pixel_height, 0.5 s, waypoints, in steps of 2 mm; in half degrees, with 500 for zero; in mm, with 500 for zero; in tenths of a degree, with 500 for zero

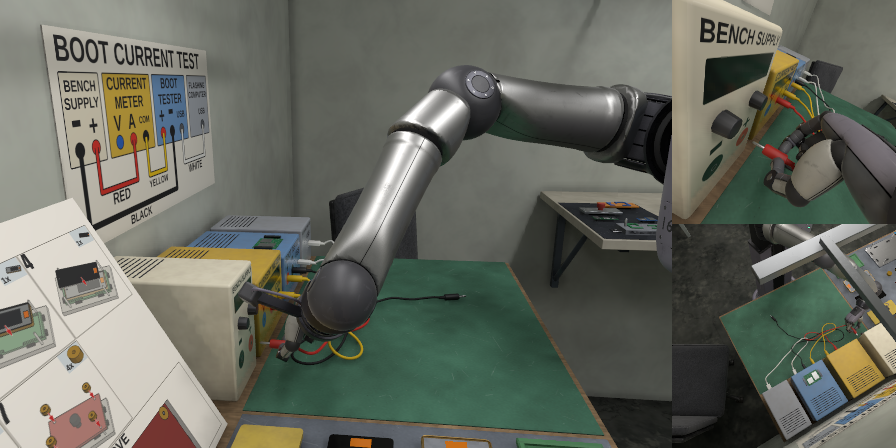R -70 340 621, -45 87 21, 16 -15 98, 2, tips 15 28 90, 16 46 91, 6 38 52, -8 37 46. Base. Camera 1200, 0 26 96, 100 1 0

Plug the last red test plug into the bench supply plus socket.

R279347430498501494498t501510495i502491494m500500501r500500500 B500500500
